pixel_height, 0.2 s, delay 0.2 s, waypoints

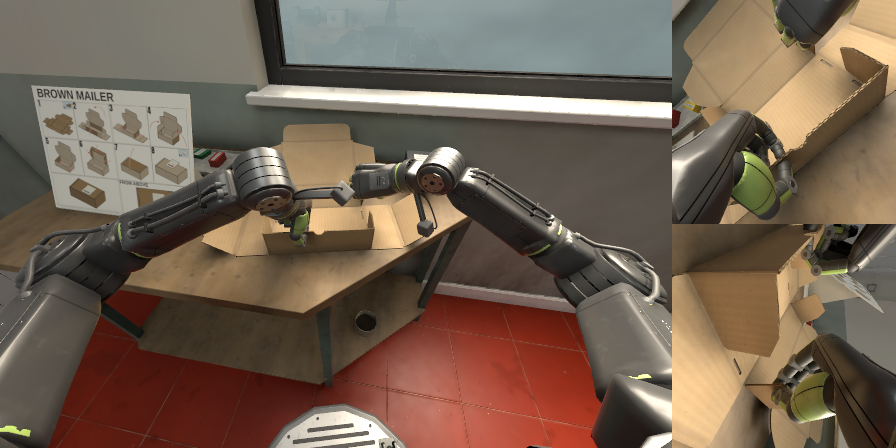R 69 361 494, -5 65 76, -100 2 -8, 0, tips 15 39 123, 20 51 124, 4 51 125, -13 51 122, -27 49 109. L -70 375 343, 0 100 -10, -7 -10 -99, 0, tips 19 -39 105, 19 -53 104, 7 -45 63, -10 -43 56, -22 -42 51. Base. Head -5 44. Camera 422, 0 69 72, 100 0 0

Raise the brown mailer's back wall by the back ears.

R362199050514500501500t505537479i500483492m501488493r502492496l499501500 L302241040498500501501t500480485i503515492m500501501r500500500l501501500 B500500500
